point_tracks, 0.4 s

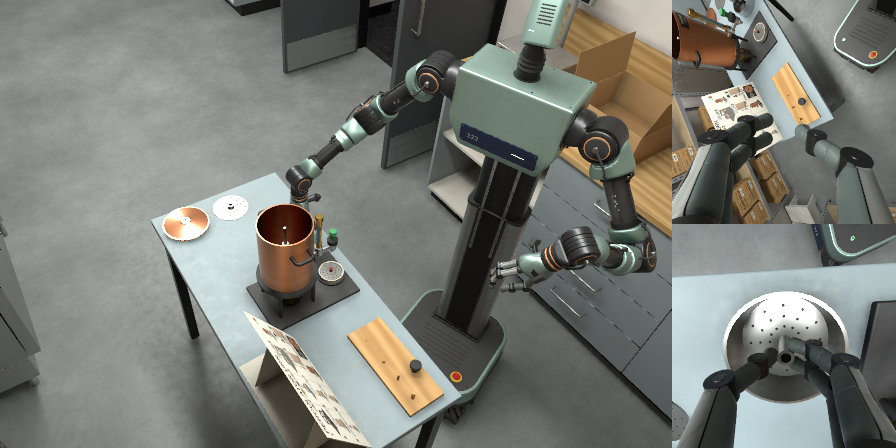R -132 10 2090, -3 69 73, 54 63 -57, 9, tips 0 -14 146, 12 12 147, -12 12 147. L 416 154 1460, -58 45 68, 80 47 38, 23, tips 0 21 145, 12 -20 147, -12 -20 146. Base. Camera 2363, 3 -69 -73
0: (298.3, 202.4, 2.003)
1: (296.7, 223.4, 2.099)
2: (300.7, 228.4, 2.082)
3: (0.000, -0.014, 0.146)
4: (0.012, 0.012, 0.147)
5: (-0.012, 0.012, 0.147)
10: (538.0, 264.9, 1.379)
11: (505.0, 287.2, 1.469)
12: (493.1, 279.9, 1.452)
13: (0.000, 0.021, 0.145)
14: (0.012, -0.020, 0.147)
15: (-0.012, -0.020, 0.146)
base: (0.000, 0.000, 0.000)

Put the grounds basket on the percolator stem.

0: (298.2, 202.7, 2.002)
1: (297.2, 224.5, 2.095)
2: (300.0, 228.0, 2.084)
3: (0.000, -0.006, 0.143)
4: (0.012, 0.007, 0.145)
5: (-0.012, 0.005, 0.144)
10: (537.9, 264.9, 1.379)
11: (505.0, 287.3, 1.469)
12: (493.1, 280.0, 1.452)
